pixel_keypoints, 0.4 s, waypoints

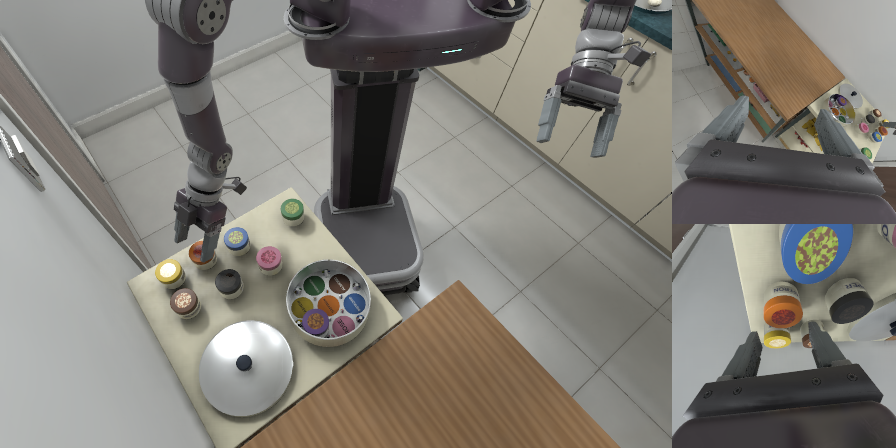R -302 46 919, -31 80 52, 81 51 -29, 66. L 416 -143 761, -24 97 3, -97 -24 -8, 94. Base. Camera 889, 1 -52 -86

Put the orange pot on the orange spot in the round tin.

R370471521 L751278500703365500763390500 B500500500
